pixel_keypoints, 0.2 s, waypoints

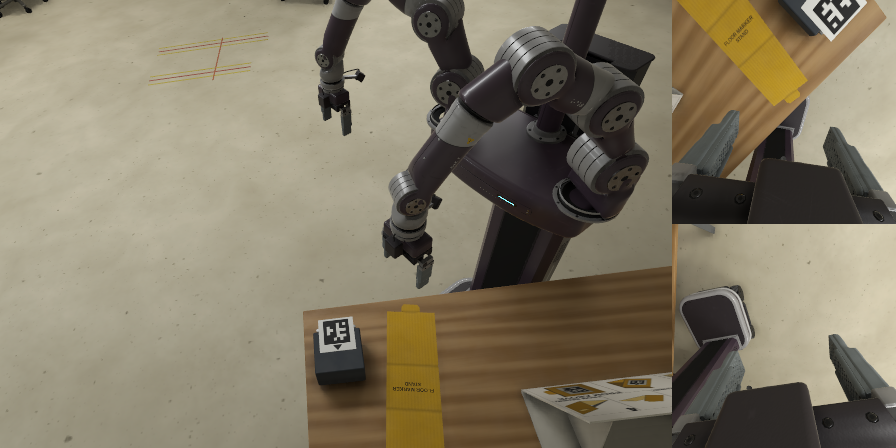R 2 -313 1334, 9 66 75, -58 -58 57, 94. L 152 91 936, 9 65 75, -58 -58 57, 94. Base. Camera 1075, -9 -66 -75

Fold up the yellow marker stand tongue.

R496297500 L570508500551537500586586500 B502504491
